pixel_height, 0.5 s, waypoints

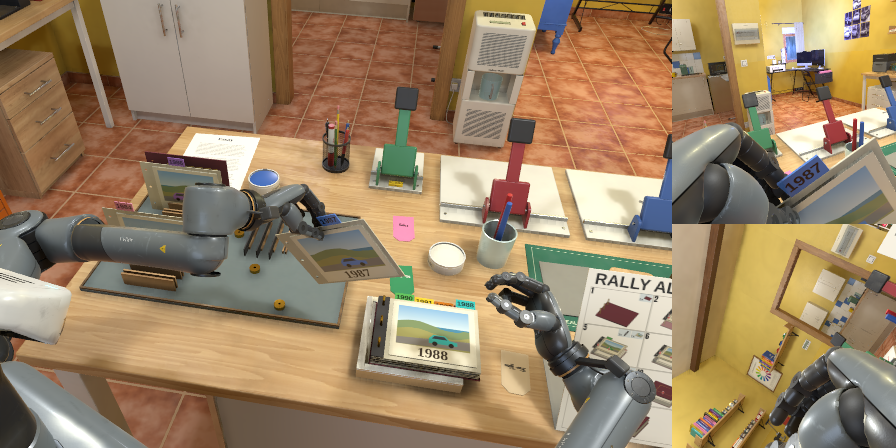R 276 615 552, -94 -28 20, 25 -17 95, 13, tips 17 32 123, 25 62 124, 6 61 124, -13 40 67. L -13 596 671, 60 80 1, -29 23 -93, 0, tips 16 -40 123, 24 -55 124, 6 -55 124, -13 -42 57. Base. Camera 870, 2 65 76, 100 -3 0

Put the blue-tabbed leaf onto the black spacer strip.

R496290255500500500501t500500500i500500500m500500500r500500500 L366251296497490471500t505471485i499517493m500514492r500500500
